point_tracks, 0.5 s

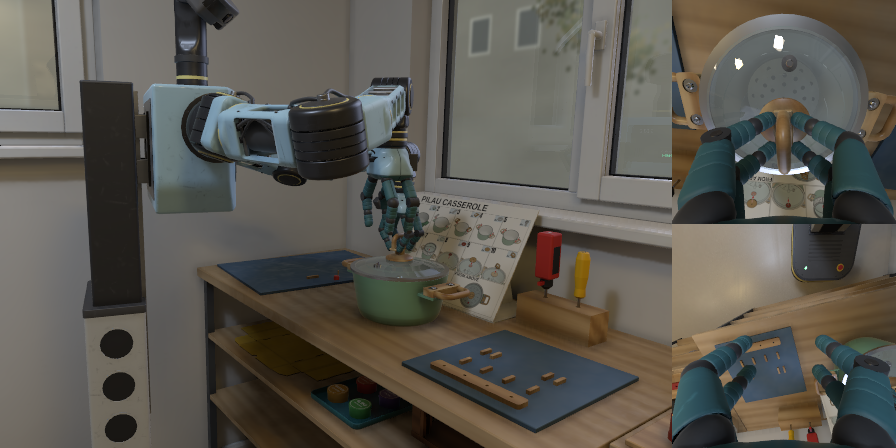R 93 -2 984, -1 99 16, -37 -16 92, 65, tips 19 -41 131, 19 40 131, -19 40 131, -19 -40 131. L 157 54 1344, -1 99 17, -66 -13 74, 14, tips 19 14 128, 19 -16 129, -19 -14 129, -19 16 129. Base. Camera 446, 1 -99 -16
0: (388.9, 154.4, 0.964)
1: (398.1, 225.5, 0.945)
2: (376.5, 218.2, 1.023)
3: (0.019, -0.041, 0.131)
4: (0.019, 0.040, 0.131)
5: (-0.019, 0.040, 0.131)
6: (-0.019, -0.040, 0.131)
10: (400.5, 196.4, 1.324)
11: (393.8, 243.9, 1.357)
12: (404.1, 246.2, 1.332)
13: (0.019, 0.014, 0.128)
14: (0.019, -0.016, 0.129)
15: (-0.019, -0.014, 0.129)
16: (-0.019, 0.016, 0.129)
base: (0.000, 0.000, 0.000)

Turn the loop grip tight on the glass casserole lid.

0: (388.9, 154.4, 0.964)
1: (398.1, 225.5, 0.945)
2: (376.5, 218.3, 1.022)
4: (0.019, 0.041, 0.131)
5: (-0.019, 0.041, 0.131)
10: (400.2, 196.6, 1.325)
11: (400.4, 244.6, 1.353)
12: (396.9, 245.9, 1.336)
13: (0.019, 0.000, 0.122)
14: (0.019, 0.009, 0.117)
15: (-0.019, 0.010, 0.116)
16: (-0.019, -0.010, 0.116)
